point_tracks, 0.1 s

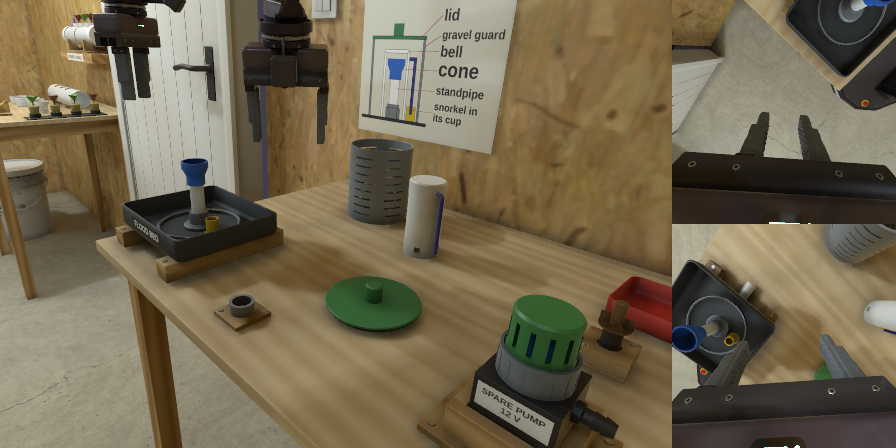R -69 -133 632, -3 85 53, 100 3 1, 82. L -350 -231 757, -3 93 37, -18 36 -92, 34. Camera 301, 3 -93 -37
0: (285.3, 44.9, 0.569)
1: (253.2, 131.4, 0.632)
2: (322.8, 133.4, 0.633)
10: (125.5, 15.2, 0.712)
11: (126.0, 92.2, 0.732)
12: (144.4, 89.8, 0.781)

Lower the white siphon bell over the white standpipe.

0: (324.0, 53.2, 0.562)
1: (287.8, 137.7, 0.630)
2: (357.5, 140.0, 0.631)
10: (125.1, 15.1, 0.712)
11: (125.6, 92.2, 0.732)
12: (144.1, 89.7, 0.781)
